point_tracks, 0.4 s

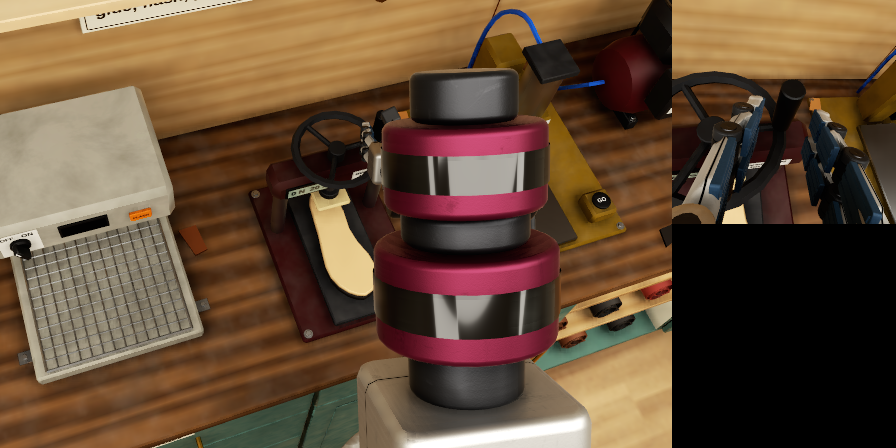R 81 -146 1388, -12 -40 91, 99 0 13, 44. Camera 1430, 11 -48 -87
0: (395.0, 161.0, 1.279)
1: (363.8, 137.7, 1.384)
2: (400.2, 138.1, 1.392)

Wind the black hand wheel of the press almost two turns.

0: (391.4, 141.1, 1.310)
1: (361.0, 119.7, 1.415)
2: (396.8, 120.2, 1.423)
